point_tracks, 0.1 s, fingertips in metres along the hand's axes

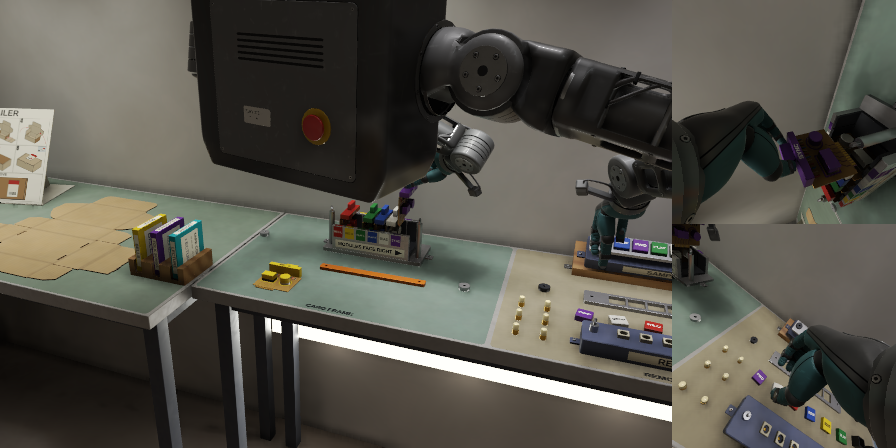R 494 57 1122, 0 92 38, 28 -36 89, 36, tips 15 21 124, 24 72 125, 6 73 125, -10 40 66. L 184 -102 1460, -78 38 50, -39 34 -86, 14, tips 15 -27 124, 15 -67 125, 6 -45 63, -10 -43 56. Base. Camera 650, 0 -93 -38
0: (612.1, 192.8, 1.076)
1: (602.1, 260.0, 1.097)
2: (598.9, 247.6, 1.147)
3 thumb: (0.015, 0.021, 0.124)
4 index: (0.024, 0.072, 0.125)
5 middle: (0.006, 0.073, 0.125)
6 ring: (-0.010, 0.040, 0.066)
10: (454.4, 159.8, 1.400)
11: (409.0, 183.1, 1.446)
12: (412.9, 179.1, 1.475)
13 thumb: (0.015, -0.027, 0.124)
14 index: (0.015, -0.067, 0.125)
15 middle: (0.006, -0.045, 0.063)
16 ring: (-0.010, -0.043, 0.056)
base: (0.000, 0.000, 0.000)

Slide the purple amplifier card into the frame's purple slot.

0: (612.0, 192.7, 1.076)
1: (602.0, 259.9, 1.097)
2: (598.8, 247.5, 1.147)
4 index: (0.024, 0.073, 0.125)
10: (453.6, 166.3, 1.406)
11: (409.2, 188.5, 1.458)
12: (411.6, 186.1, 1.475)
13 thumb: (0.016, -0.057, 0.113)
14 index: (0.021, -0.036, 0.112)
